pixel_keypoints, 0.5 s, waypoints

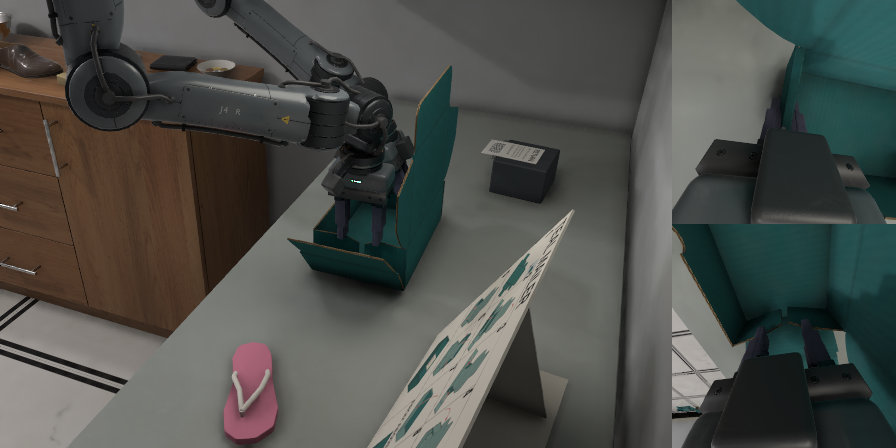R 40 14 1094, 0 85 53, 94 18 -29, 49. L 143 -53 1301, 43 84 32, -36 48 -80, 13. Base. Camera 670, 0 -85 -52

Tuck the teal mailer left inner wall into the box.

R525409494502501494544513493 L548392512571475514574466510 B500500500
